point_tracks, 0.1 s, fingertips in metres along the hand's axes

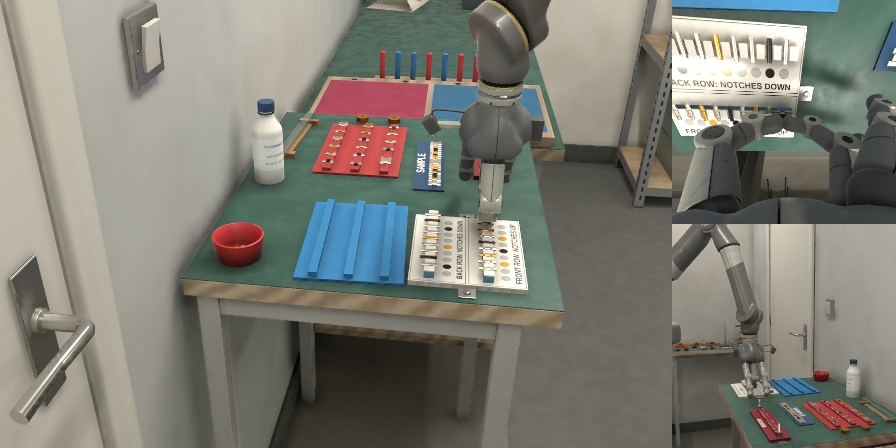R 226 -21 1062, 1 85 52, 15 -52 84, 0, tips 0 -13 158, 30 111 168, 0 8 160, -30 111 167. Base. Camera 536, -1 -87 -49
0: (493.3, 136.0, 0.999)
1: (484.7, 212.1, 1.054)
2: (484.4, 205.5, 1.071)
3 thumb: (0.000, -0.013, 0.158)
4 index: (0.030, 0.111, 0.168)
5 middle: (0.000, 0.008, 0.160)
6 ring: (-0.030, 0.111, 0.167)
base: (0.000, 0.000, 0.000)

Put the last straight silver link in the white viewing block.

0: (491.9, 140.1, 1.002)
1: (483.4, 215.8, 1.057)
2: (483.1, 209.1, 1.073)
3 thumb: (0.000, -0.011, 0.156)
4 index: (0.030, 0.111, 0.167)
5 middle: (0.000, 0.004, 0.158)
6 ring: (-0.030, 0.112, 0.167)
base: (0.000, 0.000, -0.001)
